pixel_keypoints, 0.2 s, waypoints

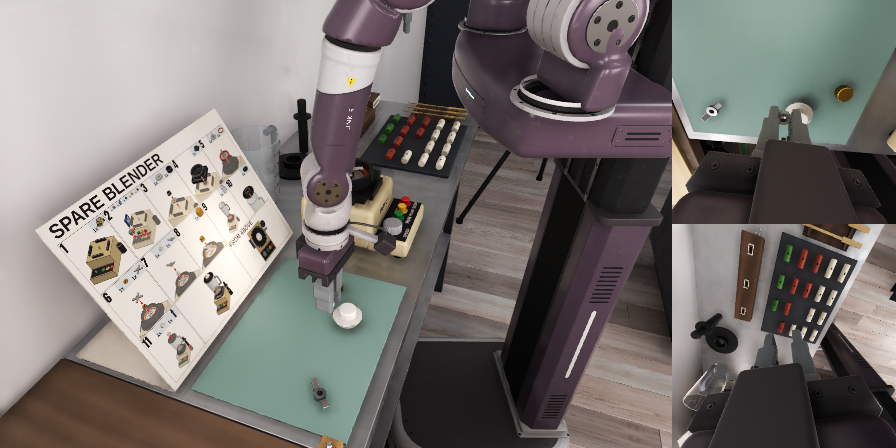R 161 -494 1231, 1 81 59, 99 -7 8, 22. L -12 121 788, 1 82 58, 44 -52 73, 16. Base. Camera 632, -1 -81 -58

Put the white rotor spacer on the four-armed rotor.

R566135500554207500571206500 L494477534497561524492571540 B500500500
